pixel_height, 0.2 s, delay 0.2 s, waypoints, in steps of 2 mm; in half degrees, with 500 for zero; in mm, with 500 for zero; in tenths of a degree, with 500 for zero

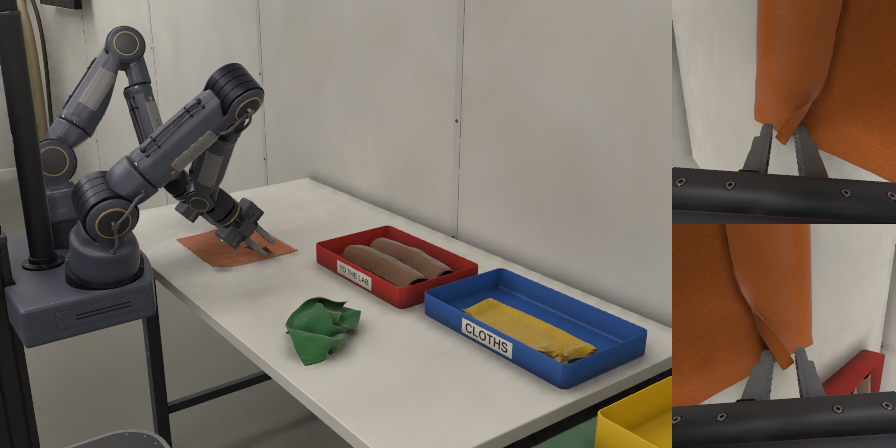R -183 675 1794, 57 73 38, 61 -68 40, 23. L -315 675 1992, 57 73 38, -61 68 -40, 24. Base. Camera 1504, -1 33 94, 100 2 0

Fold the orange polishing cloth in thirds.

R257244418500500500501 L214218418500500500500 B500500500
